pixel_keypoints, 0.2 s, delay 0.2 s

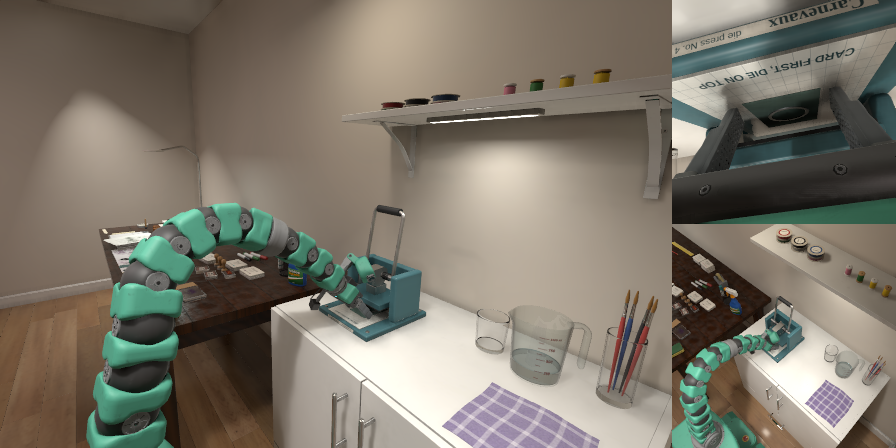R 67 259 1012, 51 67 55, -60 -18 78, 82. Camera 498, 2 -98 -21

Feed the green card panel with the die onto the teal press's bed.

R497590489529632490507614491
